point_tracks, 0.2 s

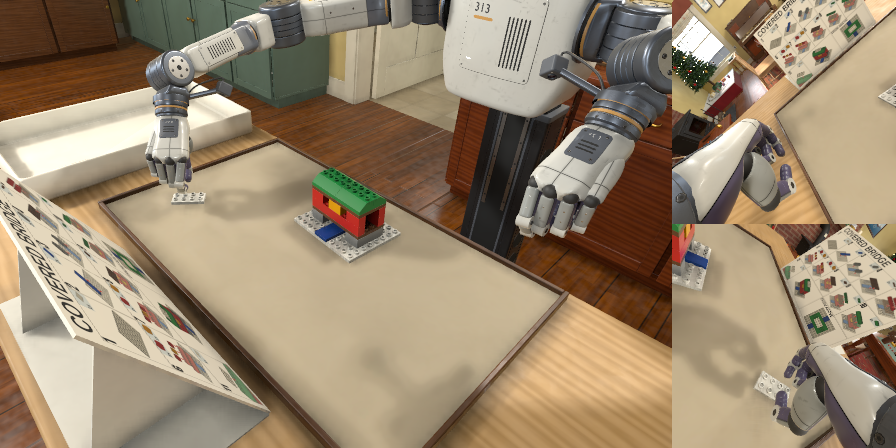R -299 -73 907, -3 81 59, 9 59 -80, 11, tips 17 29 107, 18 65 108, 6 44 74, -10 41 66, -22 39 59. L 256 10 574, -3 81 59, 78 -35 52, 5, tips 18 -32 106, 18 -61 108, 6 -44 74, -10 -40 66, -21 -39 60. Base. Camera 519, 3 -81 -59
0: (173.9, 130.5, 0.836)
1: (186.2, 182.5, 0.919)
2: (183.6, 190.6, 0.894)
3: (0.017, 0.029, 0.107)
4: (0.018, 0.065, 0.108)
5: (0.006, 0.044, 0.074)
6: (-0.010, 0.041, 0.066)
7: (-0.022, 0.039, 0.059)
10: (569.5, 143.9, 0.503)
11: (543.5, 227.2, 0.580)
12: (532.8, 234.3, 0.567)
13: (0.018, -0.032, 0.106)
14: (0.018, -0.061, 0.108)
15: (0.006, -0.044, 0.074)
16: (-0.010, -0.040, 0.066)
17: (-0.021, -0.039, 0.060)
base: (0.000, 0.000, 0.000)

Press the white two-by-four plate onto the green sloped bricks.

0: (175.6, 139.5, 0.846)
1: (187.6, 190.1, 0.929)
2: (185.0, 198.3, 0.904)
3: (0.017, 0.028, 0.106)
4: (0.017, 0.065, 0.108)
5: (0.006, 0.043, 0.074)
6: (-0.010, 0.041, 0.065)
7: (-0.021, 0.040, 0.059)
10: (569.2, 144.1, 0.503)
11: (543.3, 227.3, 0.580)
12: (532.5, 234.4, 0.567)
14: (0.018, -0.061, 0.109)
15: (0.006, -0.044, 0.075)
16: (-0.010, -0.040, 0.065)
